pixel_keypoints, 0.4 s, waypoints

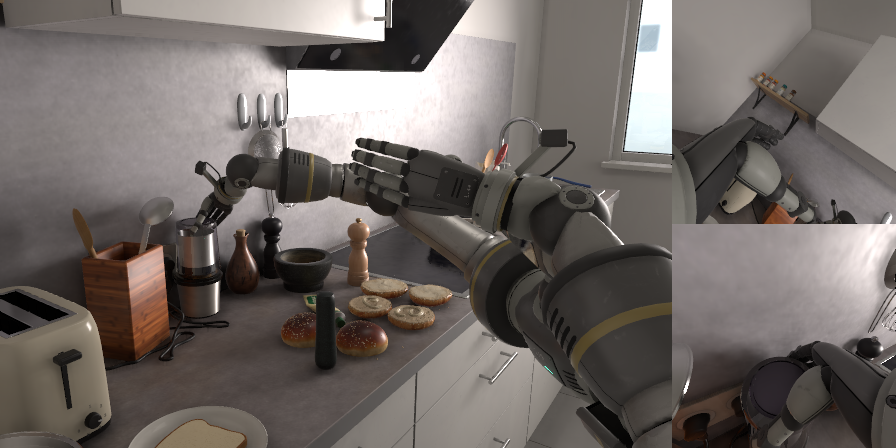R -320 6 1283, -58 81 8, -14 -19 97, 81, tips 14 -13 101, 18 90 103, 3 89 106, -10 88 103, -24 86 87. L 72 -77 650, -42 -27 87, 87 17 47, 81, tips 13 10 103, 18 -89 104, 3 -90 105, -11 -90 102, -24 -88 86. Camera 1443, 0 -97 -25

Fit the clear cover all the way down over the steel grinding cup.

R390443501359513504362500499t497510502i499488503m500489501r501493501l500501500 L624430500
